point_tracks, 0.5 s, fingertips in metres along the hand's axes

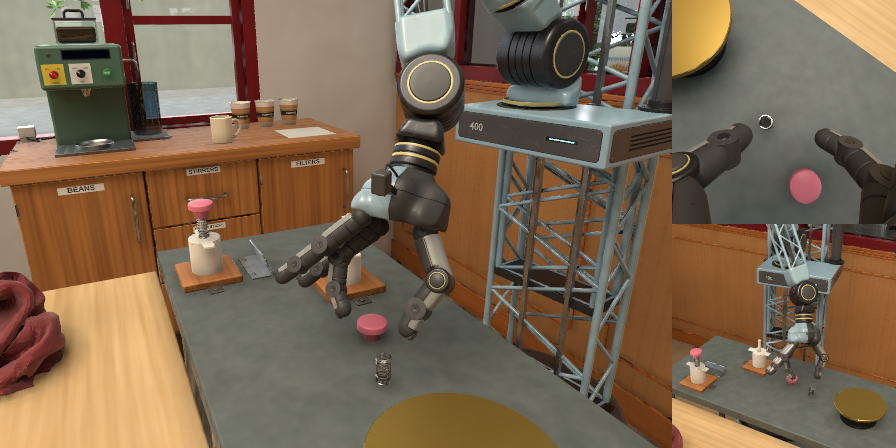R 48 104 627, -26 96 -10, -86 -19 48, 64, tips 0 -45 176, 30 123 159, 0 42 178, -30 124 157. Camera 393, -2 -94 -34
0: (399.8, 213.6, 0.639)
1: (406.9, 318.0, 0.607)
2: (345.0, 299.5, 0.647)
3 thumb: (0.000, -0.045, 0.176)
4 index: (0.030, 0.123, 0.159)
5 middle: (0.000, 0.042, 0.178)
6 ring: (-0.030, 0.124, 0.157)

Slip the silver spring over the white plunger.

0: (407.1, 227.0, 0.612)
1: (413.3, 336.9, 0.580)
2: (348.9, 315.5, 0.622)
4 index: (0.030, 0.125, 0.157)
6 ring: (-0.030, 0.125, 0.157)
